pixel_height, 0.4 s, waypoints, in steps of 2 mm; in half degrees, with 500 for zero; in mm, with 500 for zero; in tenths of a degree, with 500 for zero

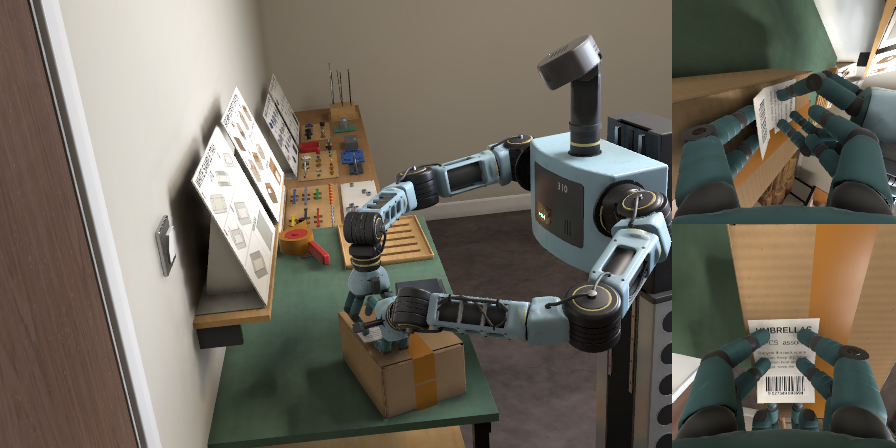R -7 816 1461, 0 100 -1, 95 0 32, 27, tips 19 -22 131, 19 21 131, -19 22 131, -19 -24 131. L 11 793 1408, -26 56 78, -17 -83 53, 50, tips 19 33 131, 19 -34 129, -19 -34 129, -19 33 131. Base. Camera 1756, -4 37 93, 99 11 0

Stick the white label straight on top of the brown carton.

R372323468501499500501t500500500i500502501m500504501r500501500 L386328484499500499528t500500500i500472499m500476501r500501500 B501500500
